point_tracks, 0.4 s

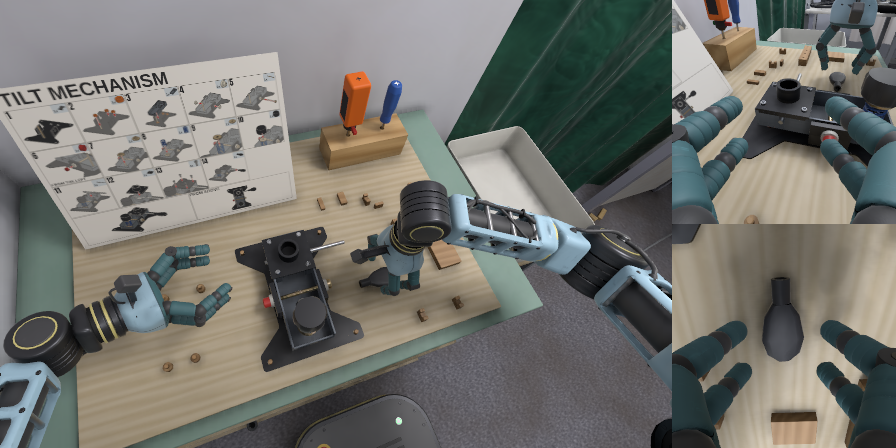R 99 87 688, -11 47 88, -31 -85 42, 52, tips 19 -34 131, 19 34 131, -19 35 131, -19 -35 131. L -201 83 579, 78 -33 53, 55 76 -34, 59, tips 19 38 131, 19 -38 131, -19 -37 132, -19 38 131. Base. Camera 692, 11 -47 -87
0: (403.7, 242.1, 0.583)
1: (393.8, 286.0, 0.673)
2: (379.7, 251.9, 0.703)
3: (0.019, -0.034, 0.131)
4: (0.019, 0.034, 0.131)
5: (-0.019, 0.035, 0.131)
6: (-0.019, -0.035, 0.131)
10: (129.8, 308.7, 0.515)
11: (221.4, 294.8, 0.565)
12: (199.9, 255.0, 0.592)
13: (0.019, 0.038, 0.131)
14: (0.019, -0.038, 0.131)
15: (-0.019, -0.037, 0.132)
16: (-0.019, 0.038, 0.131)
base: (0.000, 0.000, 0.000)

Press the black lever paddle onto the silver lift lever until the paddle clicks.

0: (399.7, 249.4, 0.610)
1: (391.1, 291.0, 0.699)
2: (376.8, 258.1, 0.730)
4: (0.019, 0.035, 0.131)
10: (129.8, 308.8, 0.515)
11: (221.4, 294.9, 0.565)
12: (199.8, 255.0, 0.592)
15: (-0.019, -0.038, 0.132)
16: (-0.019, 0.038, 0.132)
